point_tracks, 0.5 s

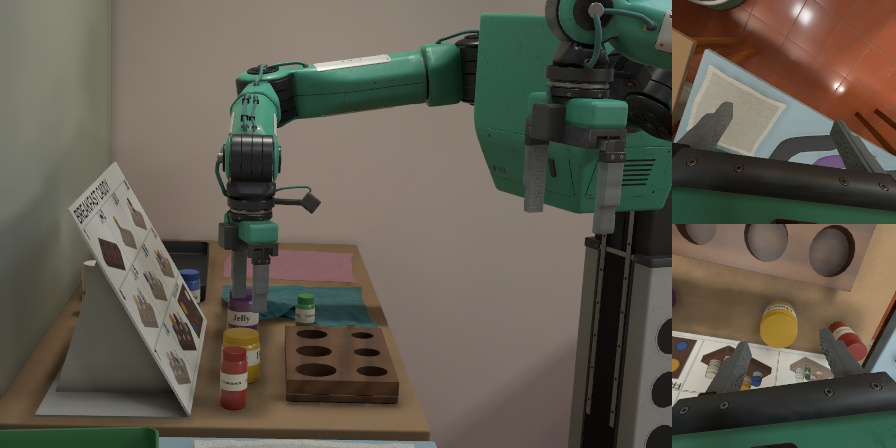R -130 109 1582, -4 98 19, 42 19 -89, 77. L 245 -14 1121, -4 98 19, 42 19 -89, 110. Base. Camera 547, 4 -98 -19
0: (249.7, 217.1, 1.559)
1: (237.1, 288.1, 1.625)
2: (259.5, 304.3, 1.538)
10: (576.1, 96.3, 1.098)
11: (605.8, 221.8, 1.063)
12: (530.5, 199.4, 1.179)
base: (0.000, 0.000, 0.000)

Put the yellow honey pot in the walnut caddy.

0: (242.4, 226.4, 1.564)
1: (229.8, 296.7, 1.630)
2: (251.8, 313.5, 1.544)
10: (577.0, 96.9, 1.097)
11: (606.6, 222.4, 1.063)
12: (531.2, 200.0, 1.178)
